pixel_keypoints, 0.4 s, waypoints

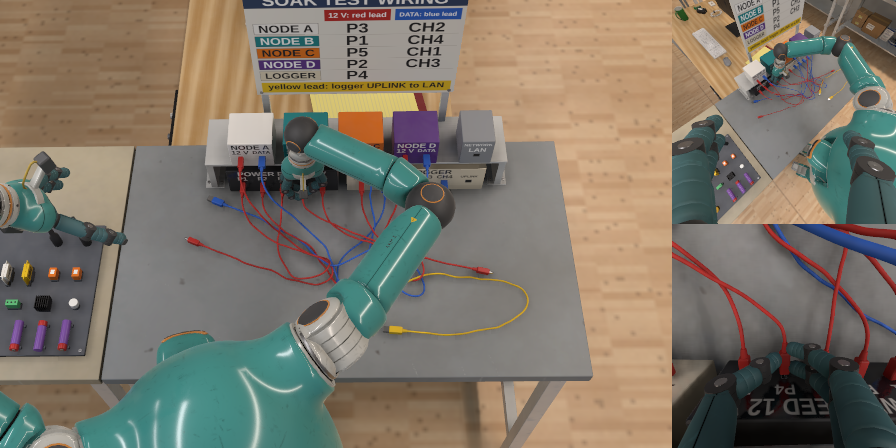R -74 -74 1812, -3 44 90, -99 7 -7, 5, tips 0 -11 144, 12 10 147, -12 12 146. L -371 -24 1201, 46 0 89, 71 61 -37, 126, tips 0 75 145, 12 -74 147, -12 -74 147. Base. Camera 2433, -2 -50 -86

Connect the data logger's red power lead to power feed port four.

R466403503471441503463442504t500524487i500479490m500481491 L187471501 B500500500
